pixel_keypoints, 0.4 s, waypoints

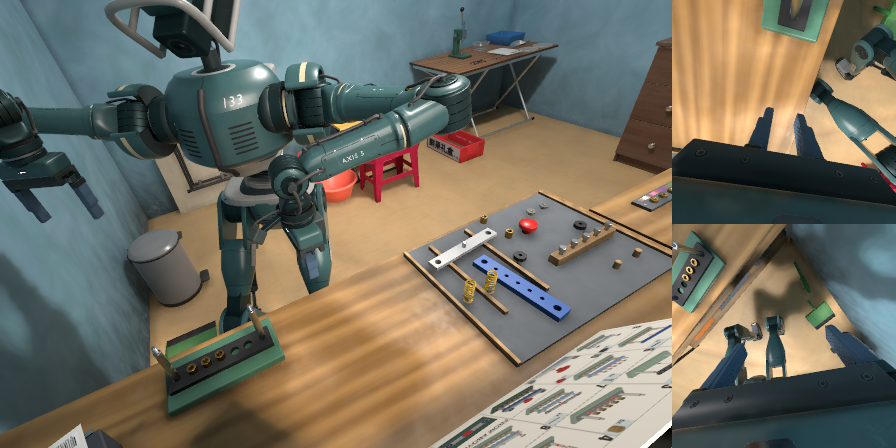R -532 -20 661, 13 79 60, -99 6 13, 110. L -55 87 677, 12 79 60, -44 -50 75, 30. Base. Camera 623, -13 -79 -60

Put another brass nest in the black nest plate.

R193401499263480499206485499 L530463601529520589540539593 B500500500
